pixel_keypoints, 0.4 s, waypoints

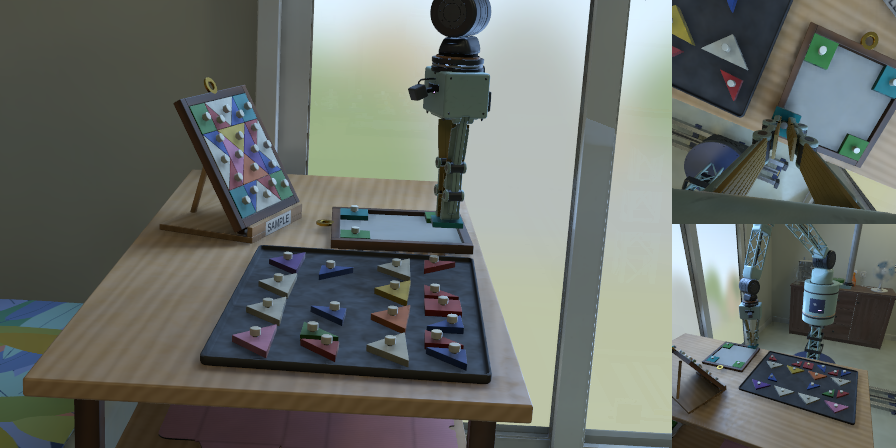R 199 -33 1990, -4 97 23, -23 -23 94, 13. Camera 1293, 4 -97 -25

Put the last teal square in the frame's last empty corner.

R615377510612478512607473509
